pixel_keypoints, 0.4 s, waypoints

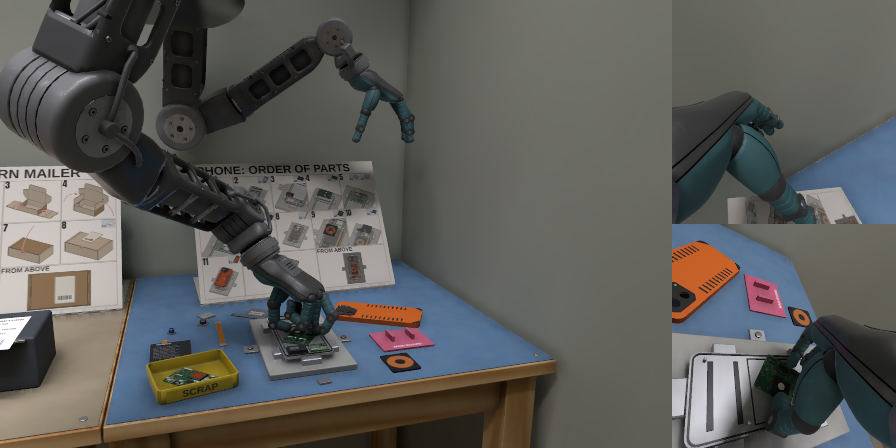R -57 182 850, -1 98 20, 95 7 -30, 21, tips 17 23 107, 18 72 107, 7 46 63, -10 42 56. L 98 -180 1092, -1 98 20, -95 5 -30, 96, tips 15 12 123, 21 -106 124, 4 -106 125, -13 -107 122. Base. Camera 368, 1 -98 -20

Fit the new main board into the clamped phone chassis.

R466550498450657494478660503t500500500i499500500m500498508r500498507 L548280500
